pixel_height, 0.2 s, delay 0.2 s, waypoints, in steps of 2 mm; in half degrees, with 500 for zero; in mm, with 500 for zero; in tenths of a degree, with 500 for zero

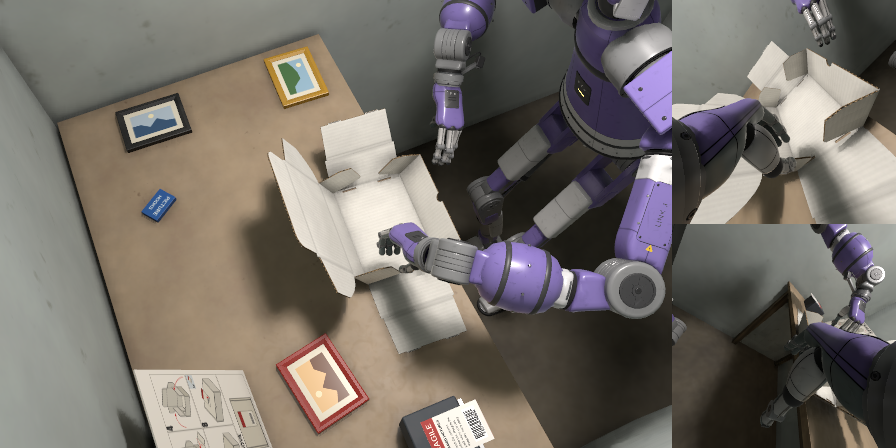R 240 1253 835, -23 95 -19, 15 -16 -98, 96, tips 15 -13 123, 21 105 125, 4 107 125, -13 107 121. L 126 1191 510, -25 96 -9, 36 1 -93, 26, tips 15 -27 123, 21 -67 125, 4 -69 125, -13 -72 122. Base. Camera 2092, 0 90 44, 100 0 0

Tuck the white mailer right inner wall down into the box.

R444153416500500501499t500500500i500501500m500500501r500500500 L393264440497503508508t499504501i500496501m500498500r500500500 B500500500
